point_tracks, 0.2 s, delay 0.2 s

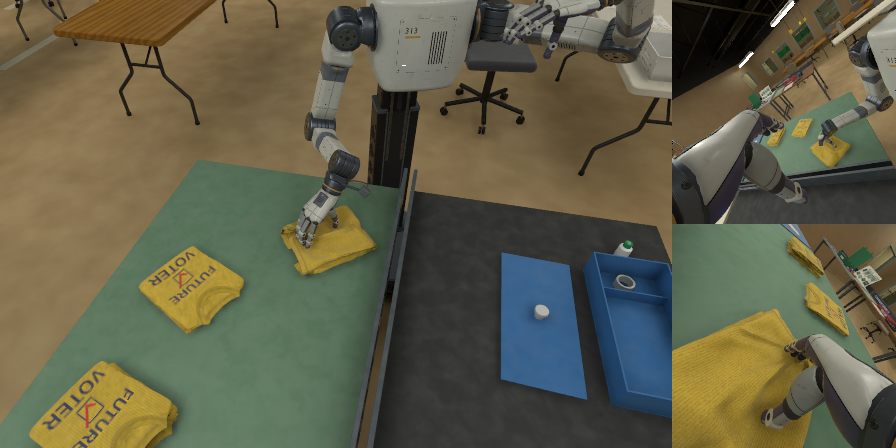R -44 30 1301, -1 71 70, -72 48 -49, 96, tips 16 -8 122, 21 106 124, 4 106 125, -13 107 121, -28 103 103. L 417 -390 947, -38 68 63, 92 20 34, 96, tips 15 12 123, 21 -104 125, 4 -107 126, -12 -107 122, -28 -105 102. Camera 1769, 0 -70 -71
0: (319.6, 203.2, 1.217)
1: (334.4, 223.6, 1.330)
2: (305.6, 242.8, 1.273)
3: (0.016, -0.008, 0.122)
4: (0.021, 0.106, 0.124)
5: (0.004, 0.106, 0.125)
6: (-0.013, 0.107, 0.121)
7: (-0.028, 0.103, 0.103)
10: (566.2, -12.9, 0.871)
11: (546.9, 52.3, 0.966)
12: (505.7, 34.0, 0.927)
13: (0.015, 0.012, 0.123)
14: (0.021, -0.104, 0.125)
15: (0.004, -0.107, 0.126)
16: (-0.012, -0.107, 0.122)
17: (-0.028, -0.105, 0.102)

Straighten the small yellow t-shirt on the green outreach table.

0: (323.5, 203.0, 1.221)
1: (340.8, 226.3, 1.325)
2: (306.3, 239.1, 1.286)
3: (0.019, -0.009, 0.122)
4: (0.021, 0.105, 0.124)
7: (-0.028, 0.104, 0.103)
10: (566.2, -12.5, 0.871)
11: (546.9, 52.7, 0.966)
12: (505.7, 34.4, 0.927)
14: (0.021, -0.106, 0.124)
17: (-0.028, -0.104, 0.102)
